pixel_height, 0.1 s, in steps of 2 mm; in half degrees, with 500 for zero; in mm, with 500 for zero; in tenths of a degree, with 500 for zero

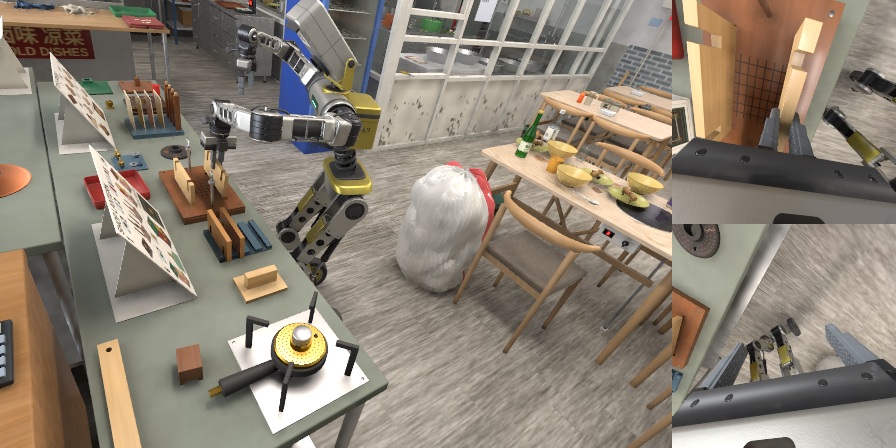R -297 528 1641, 0 100 0, 14 0 99, 110. L -322 688 1234, -10 99 -1, 83 9 56, 14. Base. Camera 1603, 9 58 81, 99 -16 0

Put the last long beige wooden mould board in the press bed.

R245087537 L216166454500500500486
